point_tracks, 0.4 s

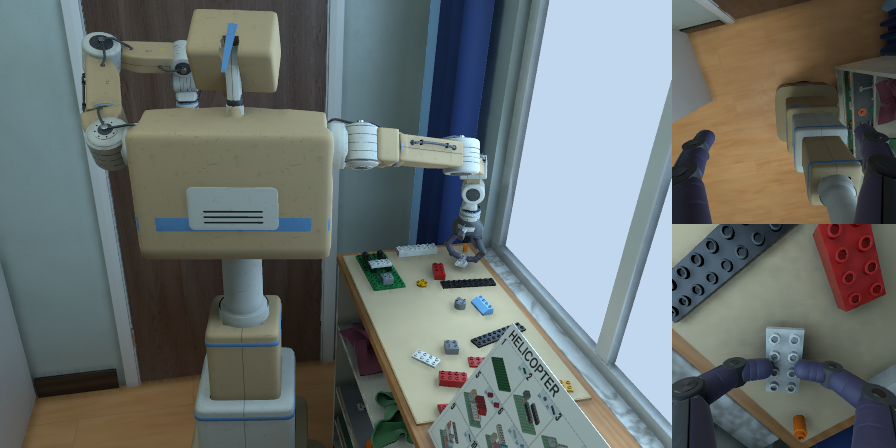R 387 111 1875, -3 88 47, -87 -24 42, 17, tips 0 -17 130, 0 16 130. L -415 -182 1776, -3 89 46, 100 0 6, 126, tips 0 75 146, 0 -74 147. Base. Camera 1857, 3 -88 -46
0: (467.1, 224.7, 1.819)
1: (468.0, 261.1, 1.867)
2: (456.4, 257.9, 1.883)
3: (0.000, -0.017, 0.130)
4: (0.000, 0.016, 0.130)
10: (187.7, 119.8, 1.720)
11: (216.7, 160.0, 1.780)
12: (165.4, 159.7, 1.772)
13: (0.000, 0.075, 0.146)
14: (0.000, -0.074, 0.147)
base: (0.000, 0.000, 0.000)

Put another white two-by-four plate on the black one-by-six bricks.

0: (436.2, 210.7, 1.839)
1: (435.3, 246.8, 1.889)
2: (429.2, 244.3, 1.901)
3: (0.000, -0.008, 0.125)
4: (0.000, 0.001, 0.122)
10: (187.5, 119.8, 1.720)
11: (216.5, 160.1, 1.780)
12: (165.3, 159.7, 1.771)
base: (0.000, 0.000, 0.001)
